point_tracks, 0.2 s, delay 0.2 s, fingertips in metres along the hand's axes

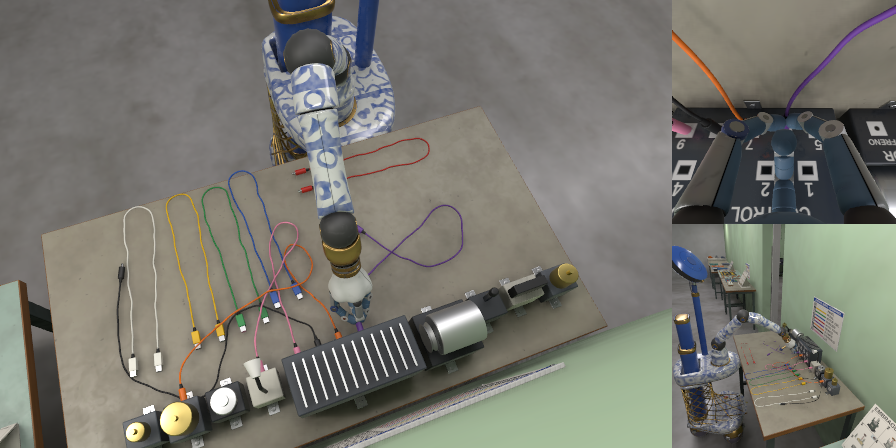R 46 211 1042, 16 80 57, 96 -1 -27, 9, tips 0 -6 142, 8 7 146, 17 -10 96. Base. Camera 1086, 2 -40 -92
0: (347.9, 278.6, 0.974)
1: (349.6, 318.6, 1.046)
2: (362.3, 319.2, 1.038)
3 thumb: (0.000, -0.006, 0.142)
4 index: (0.008, 0.007, 0.146)
5 middle: (0.017, -0.010, 0.096)
base: (0.000, 0.000, 0.000)

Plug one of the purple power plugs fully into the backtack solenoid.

0: (350.2, 282.8, 0.969)
1: (351.0, 323.0, 1.041)
2: (365.0, 323.7, 1.033)
3 thumb: (0.000, 0.007, 0.133)
4 index: (-0.011, -0.008, 0.131)
5 middle: (0.018, -0.010, 0.095)
